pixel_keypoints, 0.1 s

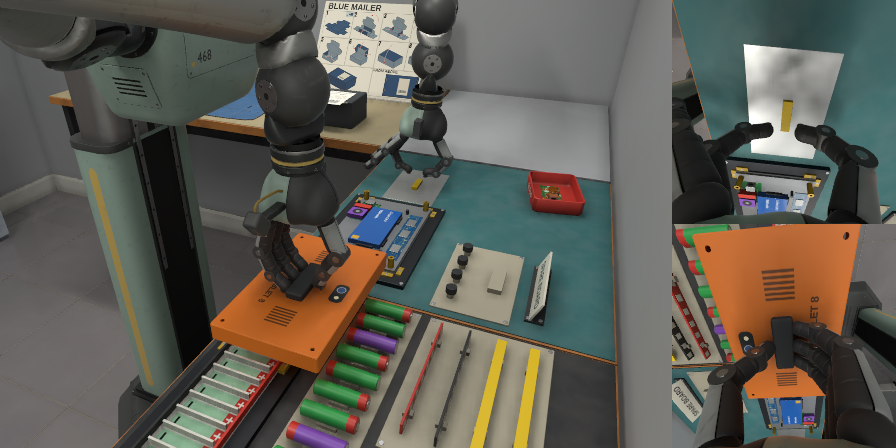R -38 62 638, 3 86 50, -91 -19 37, 18, tips 0 -19 145, 23 18 146, 0 17 146, -23 17 146. L 168 -103 1050, -4 85 52, 91 24 -33, 22, tips 0 21 129, 23 -103 129, 0 -19 130, -23 -100 132. Base. Camera 467, -1 -86 -50

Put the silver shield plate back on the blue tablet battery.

R463444500477575504461569495t500521491i500490497m500490497r500488495 L587342500t500500500i500500499m500500500r500497498 B500500500
